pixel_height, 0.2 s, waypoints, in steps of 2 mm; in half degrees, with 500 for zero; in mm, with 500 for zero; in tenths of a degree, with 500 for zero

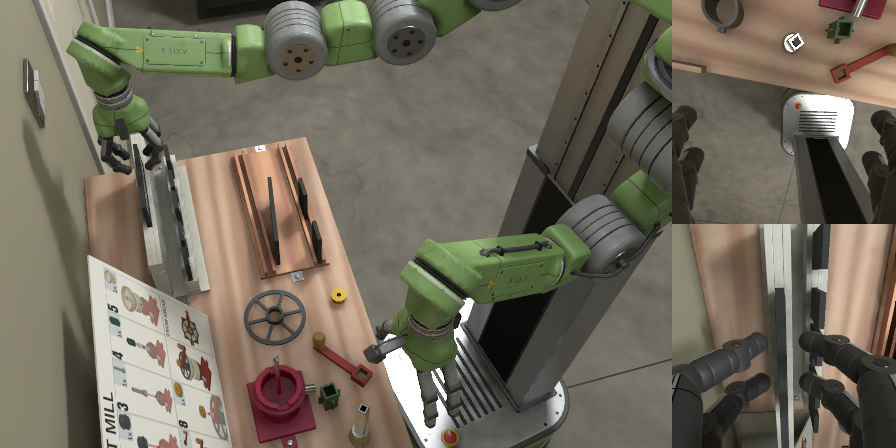R -349 952 852, 2 100 0, 96 -2 26, 23, tips 18 -20 147, 18 19 147, -18 20 147, -18 -19 147. L 137 924 424, 0 100 0, -43 0 90, 126, tips 18 74 147, 18 -74 147, -18 -74 147, -18 74 147. Base. Camera 2009, 2 80 60, 100 -2 0

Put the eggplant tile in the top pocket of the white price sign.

R145147539500500500524t500488500i500513500m500512500r500488500 L415369542500500500500
